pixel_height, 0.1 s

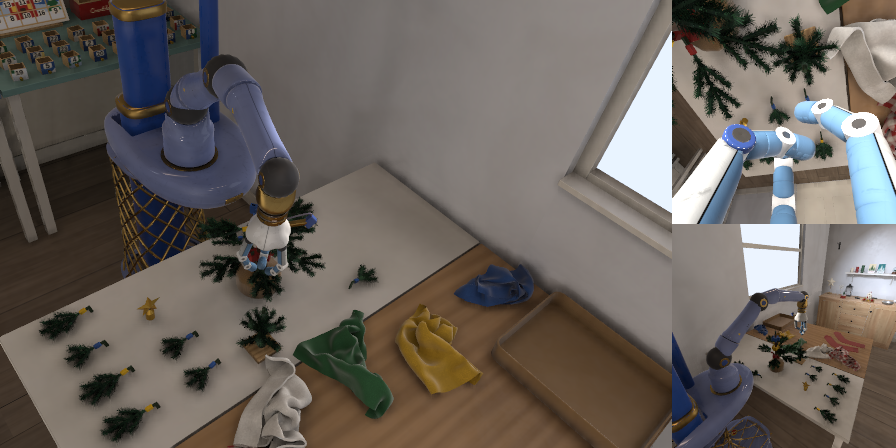R -40 930 842, -9 99 5, -11 4 -99, 22, tips 0 19 123, 17 10 147, -17 9 147. Base. Camera 1211, 9 68 72, 99 -13 0

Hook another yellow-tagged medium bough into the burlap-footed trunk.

R261263280500500500501t500500500i500499501m500500500 B499449500
